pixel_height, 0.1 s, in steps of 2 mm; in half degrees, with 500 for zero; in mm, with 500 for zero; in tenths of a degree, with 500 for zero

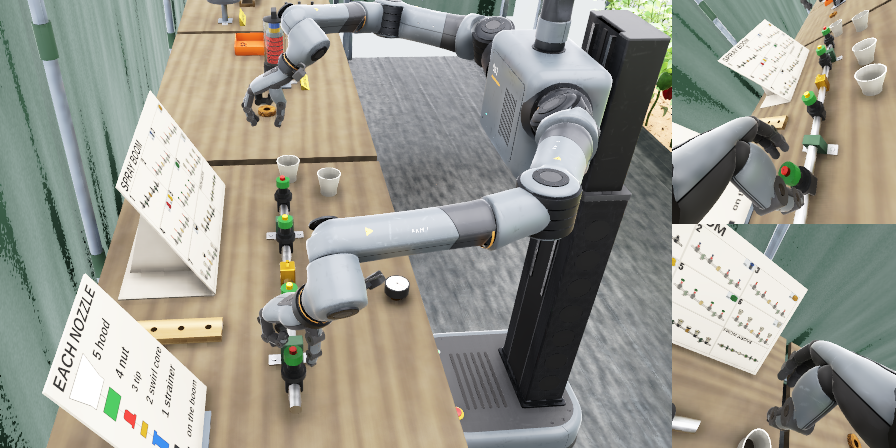R -153 677 1396, 0 100 1, -98 0 19, 39, tips 17 18 124, 26 74 124, 6 75 124, -13 41 66. L -51 751 729, 1 100 0, 74 -1 -67, 56, tips 17 -11 124, 27 -83 125, 6 -83 125, -13 -40 67. Base. Camera 1716, 1 57 82, 100 -2 0

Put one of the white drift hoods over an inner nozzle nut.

R265119520500500500501t500500500i500500500m500500500r500500500 L300325493500509500516t500508499i501492499m500491500r500500500 B500500500
